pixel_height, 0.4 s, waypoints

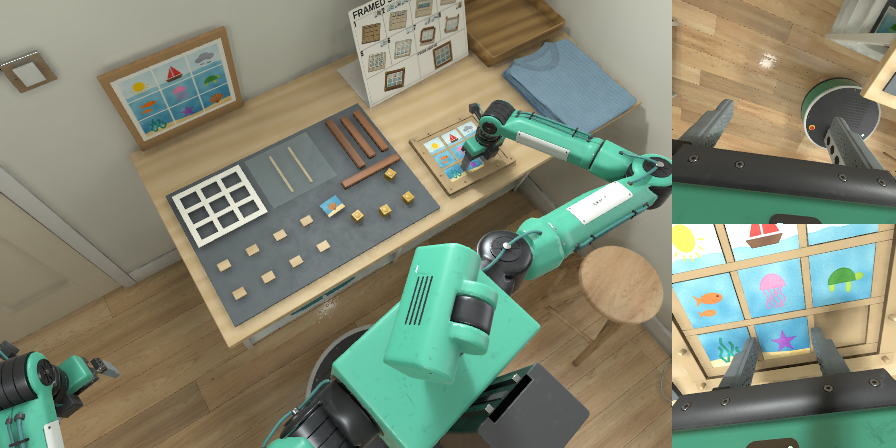R 449 1163 753, 1 100 0, 87 -1 49, 60. L -438 922 74, 0 100 0, 74 0 67, 110. Base. Camera 1188, 3 91 42, 100 -3 0

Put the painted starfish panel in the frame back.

R474159037500500500499 L083394267 B500500500
